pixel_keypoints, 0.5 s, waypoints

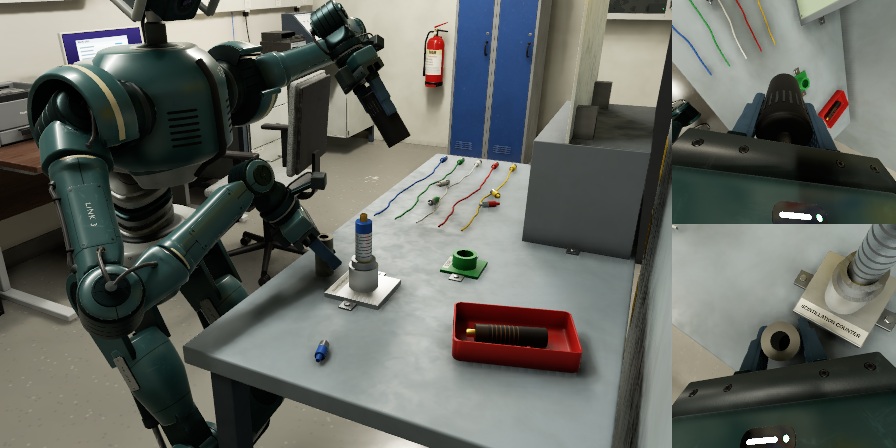R -10 59 1071, 63 64 44, 25 37 -90, 37. L 93 -220 1166, 51 86 6, 34 -14 -93, 49. Base. Camera 494, -1 -92 -38

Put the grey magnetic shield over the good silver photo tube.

R450482500491538496496555503 L515255500551326505540339495 B500500500
